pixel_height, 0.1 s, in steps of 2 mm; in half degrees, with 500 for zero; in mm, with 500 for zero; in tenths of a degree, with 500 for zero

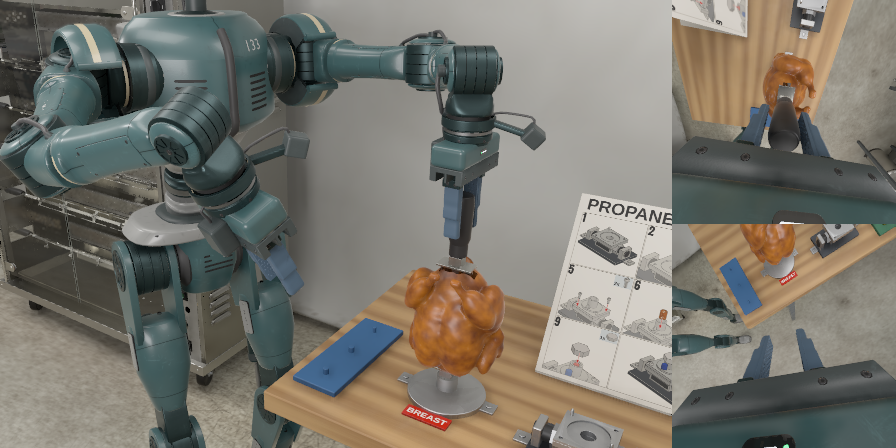R -59 338 672, 37 88 29, 62 0 -79, 34. L 175 344 846, 1 100 1, -60 1 -80, 42. Base. Camera 1468, 0 38 93, 100 -1 0

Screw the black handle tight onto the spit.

R280274565500500500500 L460222562500446500500 B500500500
